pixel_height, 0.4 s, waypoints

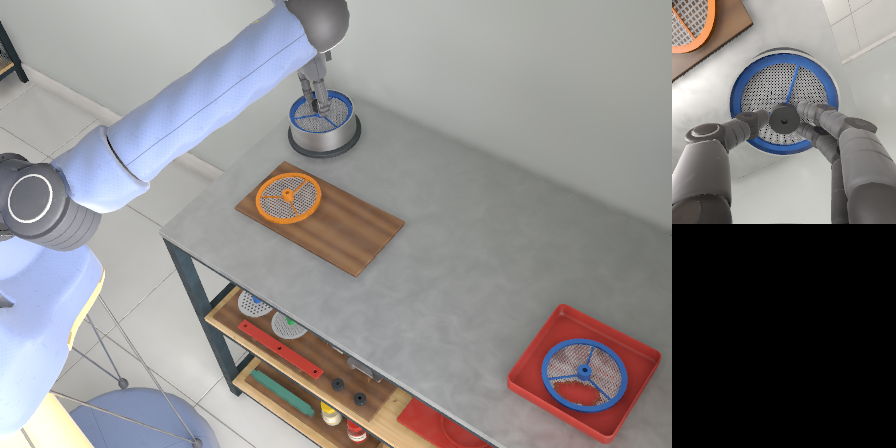R -208 1349 1576, 0 100 1, -32 -1 95, 36, tips 0 -31 176, 15 26 177, -15 28 178. Base. Camera 1458, -9 75 65, 99 12 0

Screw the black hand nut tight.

R316092139500500500550t500474500i500529500m500527500 B500500500
